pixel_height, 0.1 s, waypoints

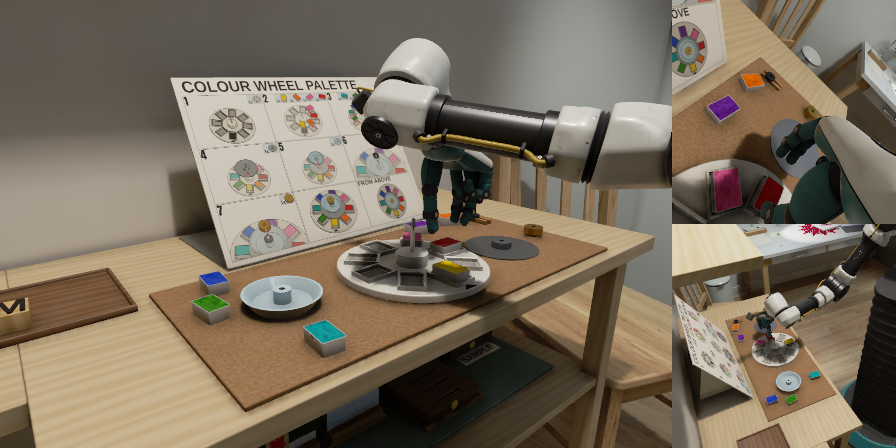R 160 192 655, 1 100 -1, 74 0 67, 50, tips 15 14 125, 23 79 125, 7 79 126, -9 41 66, -21 39 60. Base. Camera 256, 0 29 96, 100 1 0

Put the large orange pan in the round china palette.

R448211068500485500501t500500500i500500500m500500500r500499499l500500500
